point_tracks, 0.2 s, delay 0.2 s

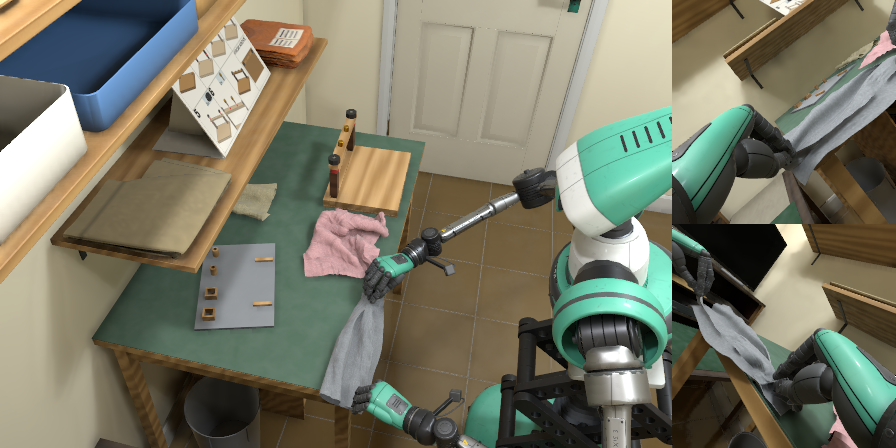R 99 192 1660, -55 82 16, -57 -23 -79, 0, tips 13 39 125, 20 51 126, 4 49 125, -13 47 122, -28 49 110. L 62 393 1435, -55 29 78, 60 79 13, 0, tips 12 -46 123, 21 -49 125, 4 -50 127, -13 -47 122, -28 -49 110. Base. Camera 1286, 0 -74 -67
0: (399.5, 259.8, 1.640)
1: (375.1, 297.6, 1.668)
2: (371.1, 296.6, 1.652)
3: (0.013, 0.039, 0.125)
4: (0.020, 0.051, 0.126)
5: (0.004, 0.049, 0.125)
6: (-0.013, 0.047, 0.122)
7: (-0.028, 0.049, 0.110)
10: (396.1, 393.9, 1.341)
11: (365.4, 401.6, 1.437)
12: (360.1, 394.9, 1.434)
13: (0.012, -0.046, 0.123)
14: (0.021, -0.049, 0.125)
15: (0.004, -0.050, 0.127)
16: (-0.013, -0.047, 0.122)
17: (-0.028, -0.049, 0.110)
base: (0.000, 0.000, 0.000)

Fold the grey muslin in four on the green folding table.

0: (397.6, 257.2, 1.637)
1: (373.0, 295.2, 1.663)
2: (369.1, 294.2, 1.647)
3: (0.016, 0.061, 0.117)
4: (0.019, 0.038, 0.121)
5: (0.004, 0.044, 0.123)
7: (-0.028, 0.050, 0.110)
10: (393.0, 390.3, 1.336)
11: (362.3, 398.3, 1.431)
12: (357.0, 391.5, 1.428)
13: (0.017, -0.060, 0.117)
14: (0.020, -0.039, 0.121)
15: (0.005, -0.042, 0.122)
17: (-0.028, -0.050, 0.110)
